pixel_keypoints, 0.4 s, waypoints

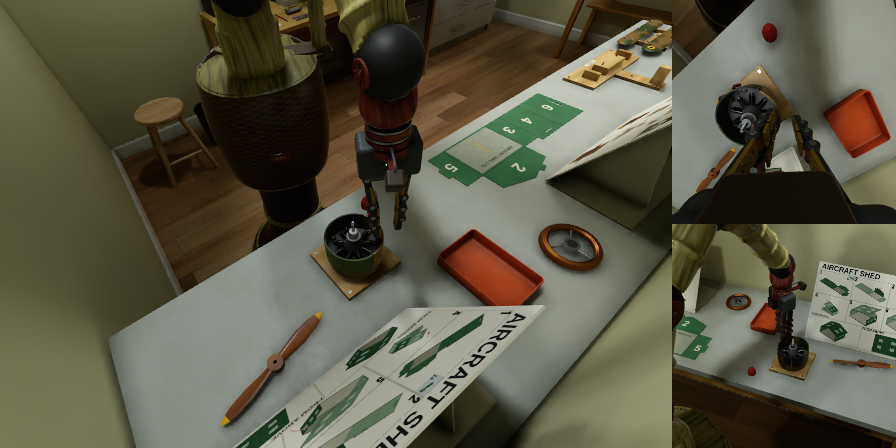R 92 -6 582, 11 65 75, 99 -11 -5, 27. Base. Camera 567, -7 -64 -77

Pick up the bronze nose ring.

R590389508577479495614481447 B500500500
